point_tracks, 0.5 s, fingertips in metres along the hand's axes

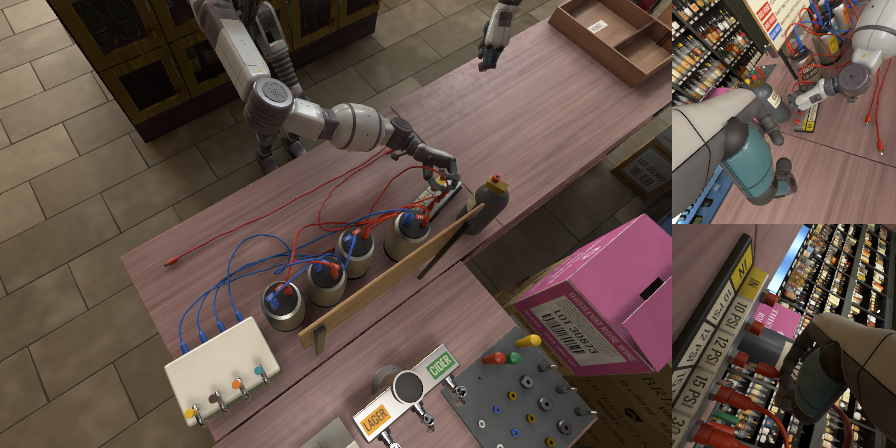R 361 -107 1224, 21 94 -26, 98 -20 9, 0, tips 24 47 133, 28 65 137, 9 56 79. L 457 -506 1188, -4 40 91, 11 -91 41, 11, tips 24 -36 133, 26 -80 135, 9 -55 93. Base. Camera 1184, 4 -40 -91
0: (436.1, 156.8, 1.255)
1: (443.7, 190.5, 1.223)
2: (449.5, 189.4, 1.225)
3 thumb: (0.024, 0.047, 0.133)
4 index: (0.028, 0.065, 0.137)
5 middle: (0.009, 0.056, 0.079)
10: (496.8, 28.7, 1.079)
11: (480.0, 58.5, 1.195)
12: (480.5, 65.7, 1.182)
13 thumb: (0.024, -0.036, 0.133)
14 index: (0.026, -0.080, 0.135)
15 middle: (0.009, -0.055, 0.093)
base: (0.000, 0.000, 0.000)

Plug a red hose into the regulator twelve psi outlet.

0: (436.3, 156.3, 1.253)
1: (443.9, 190.1, 1.220)
2: (449.8, 188.9, 1.222)
3 thumb: (0.025, 0.056, 0.129)
4 index: (0.030, 0.055, 0.130)
5 middle: (0.009, 0.056, 0.077)
10: (496.8, 28.6, 1.079)
11: (480.0, 58.5, 1.194)
12: (480.5, 65.6, 1.182)
15 middle: (0.008, -0.055, 0.092)
